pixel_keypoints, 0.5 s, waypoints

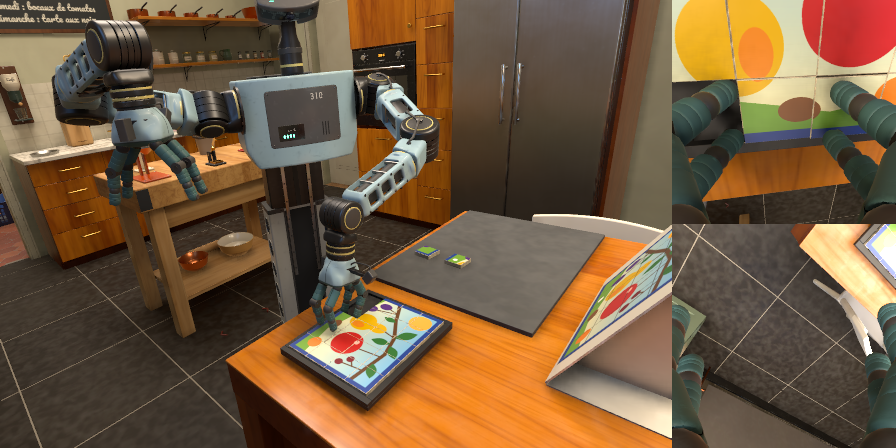R -293 -53 650, 9 93 37, 99 -6 -10, 112, tips 19 -66 131, 19 66 131, -19 66 131, -19 -66 131. L 7 195 839, -2 97 26, -70 18 -70, 56, tips 19 36 131, 19 -36 131, -19 -36 131, -19 36 131. Base. Camera 526, -9 -93 -36

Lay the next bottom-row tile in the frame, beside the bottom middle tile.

R303340500i500500500m500500500r500500500 L513528510500616508525599512t500500500i500498500m500499500r500501500 B500500500
